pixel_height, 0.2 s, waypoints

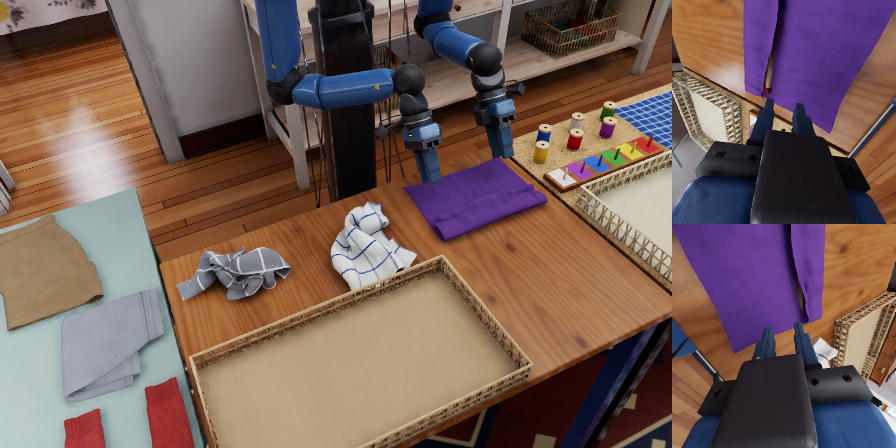R 163 797 957, 20 85 -48, 34 -52 -78, 29. L 347 797 1036, 21 85 -48, -34 52 78, 29. Base. Camera 872, -5 70 72, 100 7 0

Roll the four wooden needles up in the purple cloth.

R426175067514500506497 L497150067514500506497 B500500500
